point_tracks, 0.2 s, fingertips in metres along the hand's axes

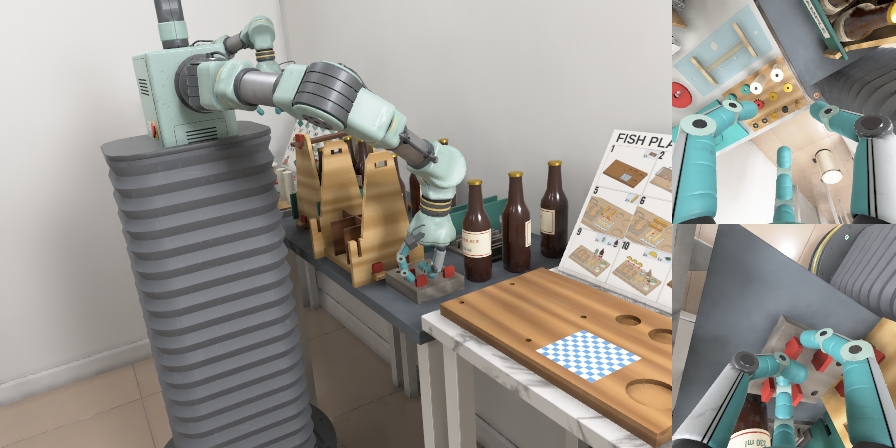R 185 110 1146, -5 91 42, -41 -40 82, 33, tips 0 16 120, 24 14 147, -25 15 147. L -199 -366 1771, 12 95 29, 43 21 -88, 63, tips 0 39 147, 34 -20 147, -34 -20 147. Base. Camera 538, -11 -94 -31
0: (431.7, 223.7, 1.095)
1: (431.4, 282.5, 1.124)
2: (417.6, 270.2, 1.167)
3 thumb: (0.000, 0.016, 0.120)
4 index: (0.024, 0.014, 0.147)
5 middle: (-0.025, 0.015, 0.147)
10: (266.7, 69.6, 1.736)
11: (277.0, 108.7, 1.735)
12: (268.6, 107.9, 1.808)
13 thumb: (0.000, 0.039, 0.147)
14 index: (0.034, -0.020, 0.147)
15 middle: (-0.034, -0.020, 0.147)
base: (0.000, 0.000, 0.000)

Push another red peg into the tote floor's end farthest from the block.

0: (431.7, 225.9, 1.097)
1: (431.6, 284.6, 1.126)
2: (417.8, 272.3, 1.169)
3 thumb: (0.000, 0.016, 0.119)
5 middle: (-0.025, 0.014, 0.147)
10: (266.6, 69.6, 1.736)
11: (276.9, 108.7, 1.735)
12: (268.5, 107.8, 1.807)
13 thumb: (0.000, 0.040, 0.146)
14 index: (0.035, -0.020, 0.147)
15 middle: (-0.035, -0.020, 0.147)
